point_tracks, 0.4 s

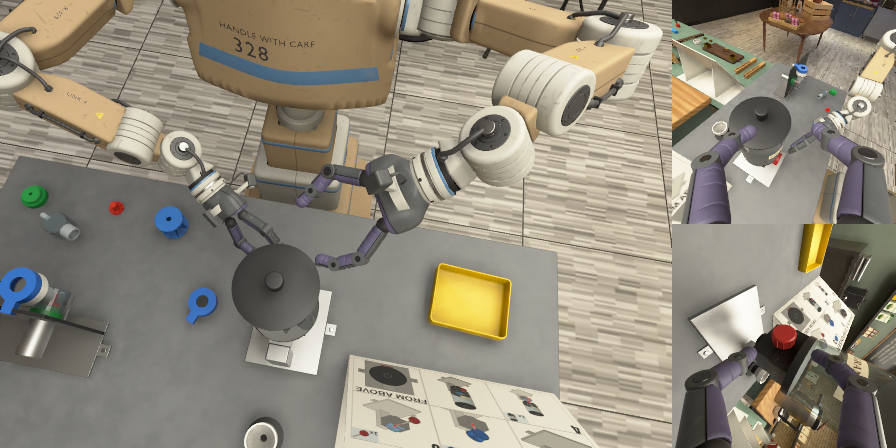R -123 57 784, 62 75 23, 56 -22 -80, 64, tips 0 -40 146, 0 40 147. L -26 6 545, -83 37 41, -33 -93 17, 64, tips 0 40 146, 0 -40 147. Base. Camera 1740, 3 -37 -93
0: (223.7, 204.5, 0.757)
1: (258.6, 257.6, 0.818)
2: (278.4, 250.3, 0.751)
3: (0.000, -0.040, 0.146)
4: (0.000, 0.040, 0.147)
10: (398.4, 190.3, 0.496)
11: (304.2, 197.7, 0.553)
12: (324.9, 258.6, 0.538)
13: (0.000, 0.040, 0.146)
14: (0.000, -0.040, 0.147)
base: (0.000, 0.000, 0.000)

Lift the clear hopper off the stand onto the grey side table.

0: (222.7, 204.4, 0.757)
1: (257.7, 257.5, 0.818)
2: (277.4, 250.2, 0.751)
3: (0.000, -0.041, 0.147)
4: (0.000, 0.040, 0.146)
10: (352.4, 198.3, 0.483)
11: (279.7, 230.0, 0.562)
12: (311.7, 283.8, 0.537)
